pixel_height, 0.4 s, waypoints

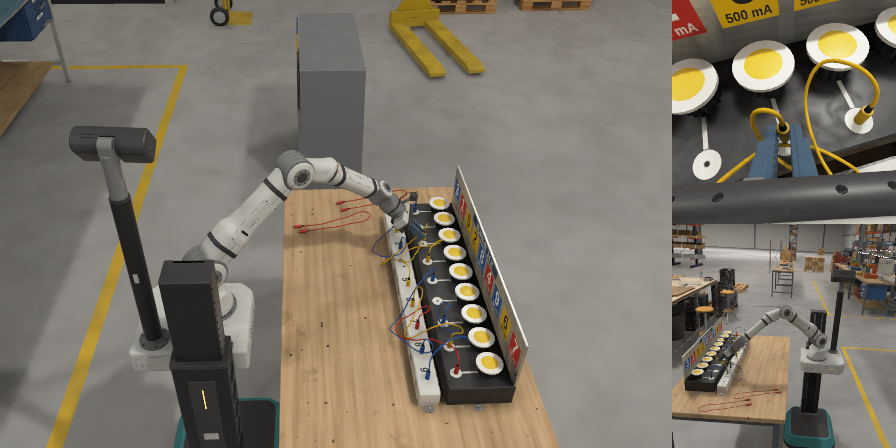R 319 1360 1689, 70 70 -11, -15 0 -99, 11. Base. Camera 1480, 1 62 79, 100 -1 0

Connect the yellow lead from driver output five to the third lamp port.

R419233111499500499489
